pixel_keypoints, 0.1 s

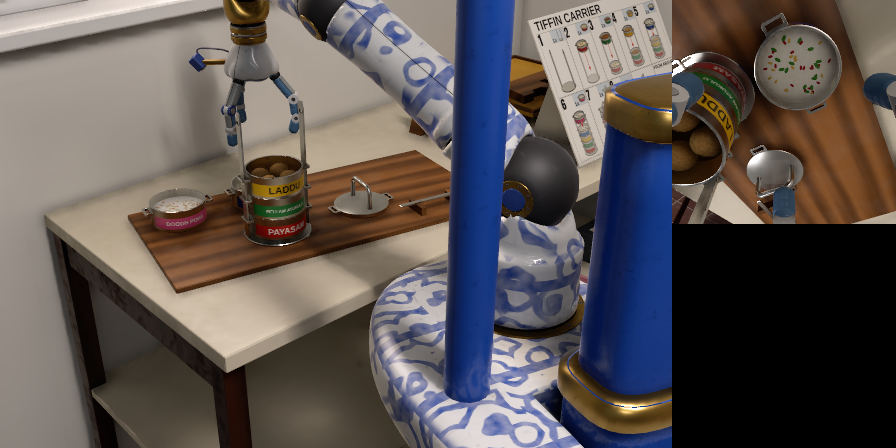R -138 -169 1496, 3 89 45, 52 -40 75, 112, tips 0 -64 147, 55 32 147, -55 32 147. Camera 1531, -3 -89 -46

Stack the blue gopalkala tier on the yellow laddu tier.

R414277516394395516442357515t500500500i500500500m500500500
